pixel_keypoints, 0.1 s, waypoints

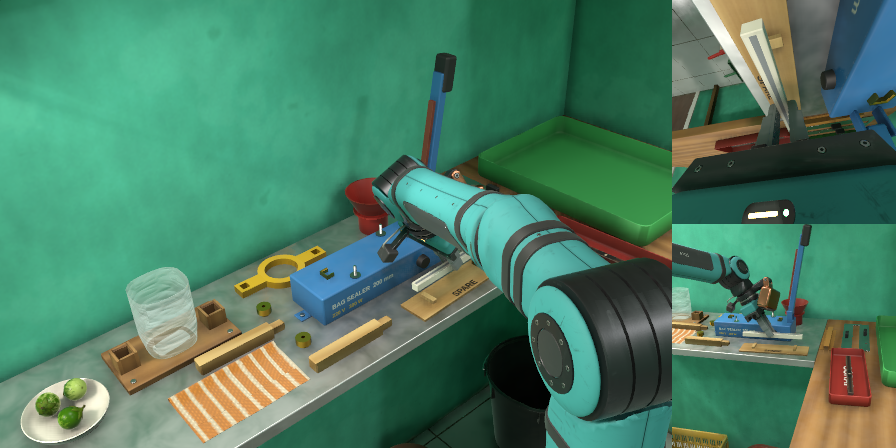R 205 64 1283, 44 53 72, -65 -37 66, 13. Camera 1656, -7 -84 -53

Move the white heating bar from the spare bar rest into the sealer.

R549476472581538475570528473
